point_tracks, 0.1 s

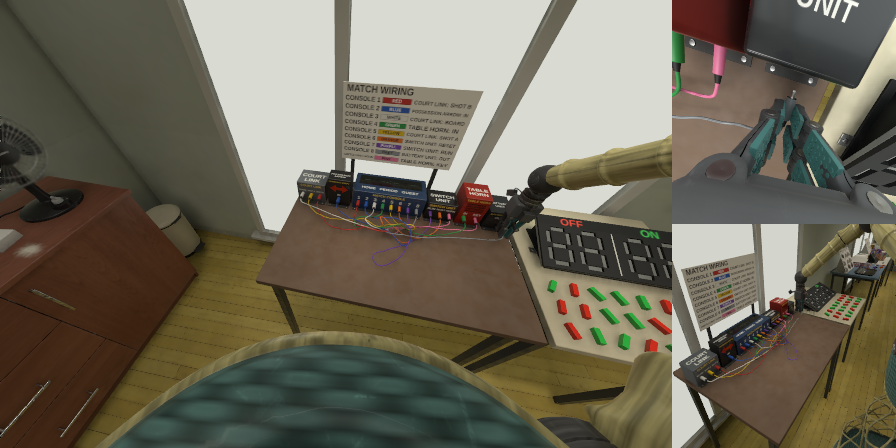R 630 24 840, 0 68 73, 98 16 -14, 10. Base. Camera 697, 0 -67 -74
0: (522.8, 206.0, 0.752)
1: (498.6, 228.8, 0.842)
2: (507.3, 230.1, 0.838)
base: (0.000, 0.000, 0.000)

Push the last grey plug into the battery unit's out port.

0: (519.5, 204.3, 0.764)
1: (497.4, 227.2, 0.854)
2: (503.2, 228.1, 0.851)
